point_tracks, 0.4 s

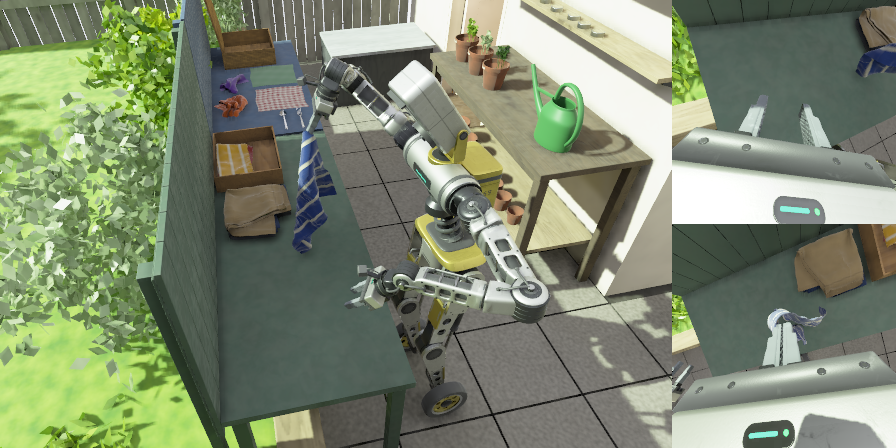R -82 -305 1544, -41 73 55, -9 -63 77, 1. L 46 207 1355, -63 37 68, 32 -68 66, 45. Base. Camera 2112, -3 -75 -66
0: (324.3, 95.7, 1.478)
1: (309.8, 129.9, 1.536)
2: (309.4, 126.7, 1.552)
10: (381.2, 284.5, 1.273)
11: (354.8, 287.6, 1.376)
12: (348.0, 305.4, 1.333)
base: (0.000, 0.000, 0.000)

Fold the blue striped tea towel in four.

0: (320.5, 97.5, 1.423)
1: (306.8, 133.9, 1.478)
2: (306.4, 131.0, 1.494)
10: (381.2, 284.6, 1.273)
11: (354.8, 287.7, 1.376)
12: (348.0, 305.5, 1.333)
